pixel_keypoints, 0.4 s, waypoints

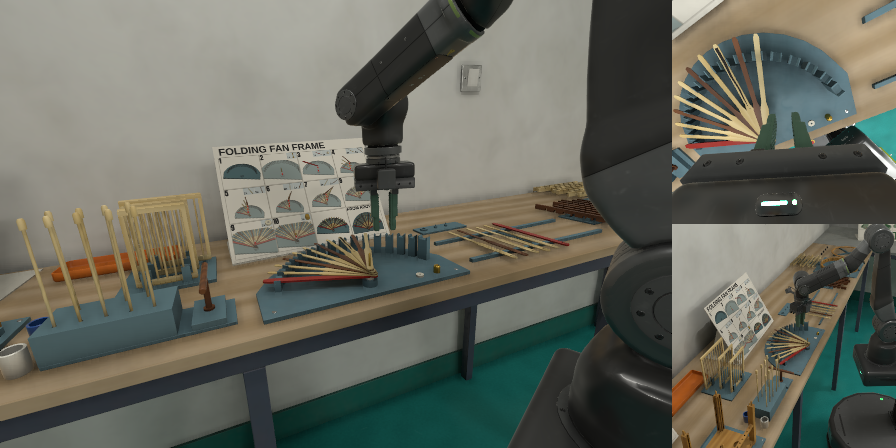R 97 0 631, 6 96 28, 100 -6 -2, 21. Base. Camera 266, -6 -96 -27

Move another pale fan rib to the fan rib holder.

R529431495520521497540519494 B500500500
